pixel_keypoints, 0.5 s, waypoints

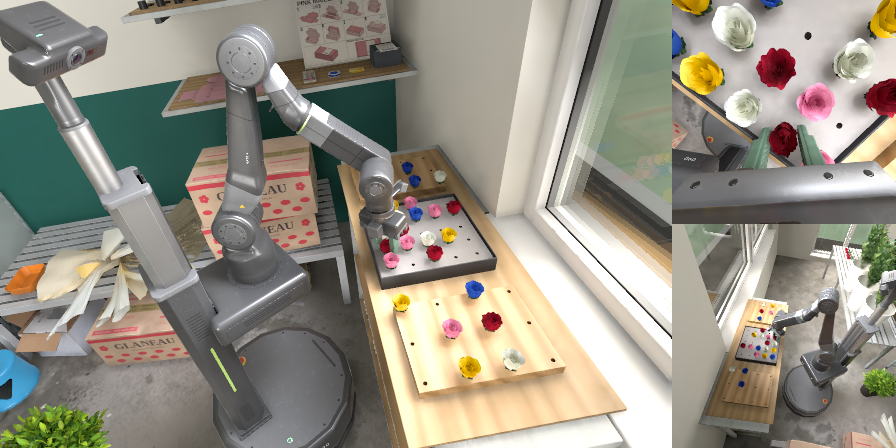R 134 61 1001, 19 71 68, 79 30 -54, 34. Base. Camera 751, -12 -78 -62

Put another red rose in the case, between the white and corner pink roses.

R544484502538527506561540497 B500500500
